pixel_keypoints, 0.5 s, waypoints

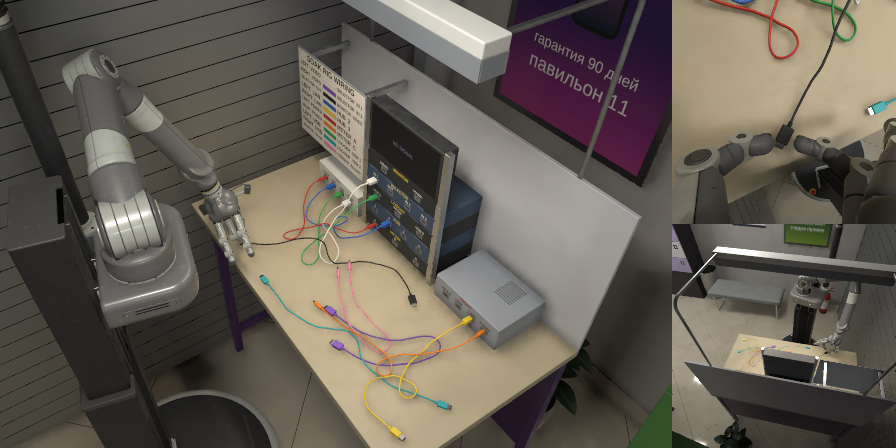R -289 31 1863, 39 70 61, 14 60 -78, 24, tips 0 -25 158, 30 124 157, 0 22 160, -30 125 157. Camera 1338, 0 -73 -69

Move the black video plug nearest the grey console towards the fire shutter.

R387459484406497483407507486t500505500i500500501m500494500r500501500
